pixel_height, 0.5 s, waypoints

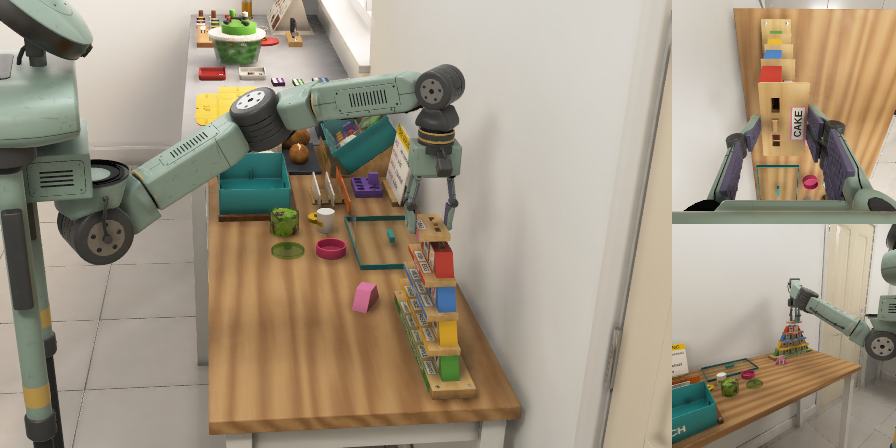R 186 668 1558, -1 100 0, -99 -1 -12, 55. Base. Camera 926, 1 40 92, 100 -3 0

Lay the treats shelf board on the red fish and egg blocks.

R433228241500500499491 B500500500
